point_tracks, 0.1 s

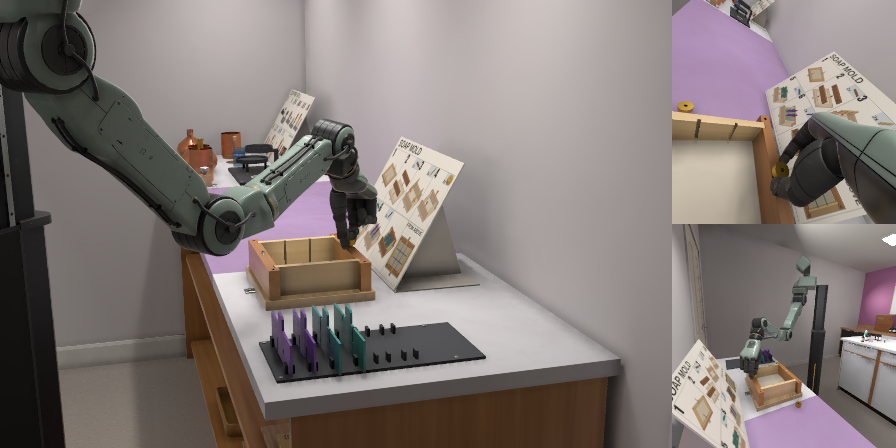R 28 30 1811, 1 97 24, 41 -22 89, 10, tips 19 35 149, 21 77 150, 8 52 89, -14 49 79. Base. Camera 559, -1 -97 -24
0: (347.7, 181.9, 1.782)
1: (345.3, 238.8, 1.798)
2: (350.9, 235.4, 1.825)
3: (0.019, 0.035, 0.149)
4: (0.021, 0.077, 0.150)
5: (0.008, 0.052, 0.089)
6: (-0.014, 0.049, 0.079)
base: (0.000, 0.000, 0.000)

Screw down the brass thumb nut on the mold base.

0: (347.6, 182.1, 1.783)
1: (346.3, 238.5, 1.803)
2: (350.0, 236.2, 1.820)
3: (0.020, 0.044, 0.147)
4: (0.022, 0.068, 0.148)
5: (0.008, 0.052, 0.088)
6: (-0.014, 0.049, 0.078)
